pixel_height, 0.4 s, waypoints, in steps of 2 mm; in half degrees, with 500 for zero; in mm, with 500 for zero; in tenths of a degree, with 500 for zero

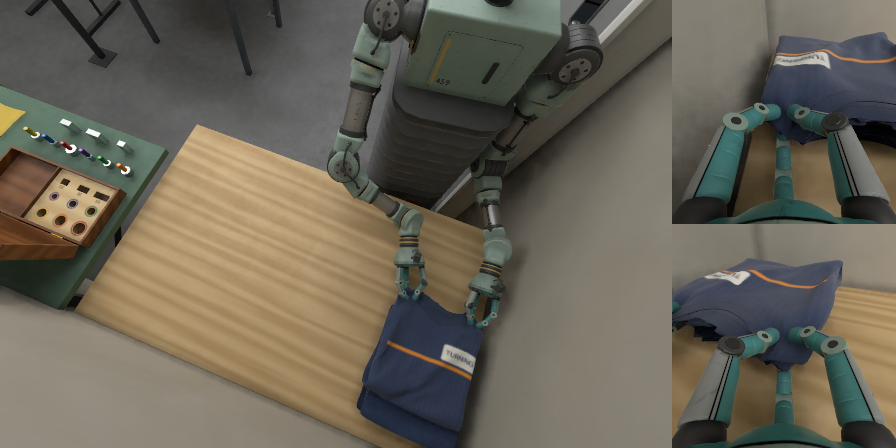R 267 954 98, -1 19 -98, -86 49 11, 13, tips 0 -15 147, 13 7 147, -13 7 147. L 459 955 21, -35 21 -91, -84 -49 21, 11, tips 0 13 147, 12 -6 147, -11 -8 148. Base. Camera 1822, 4 94 33, 100 -4 0

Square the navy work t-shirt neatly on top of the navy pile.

R408295434500500500487t500508499i492496499m504498499 L473321434500500500489t500495499i493504499m505505499 B500500500
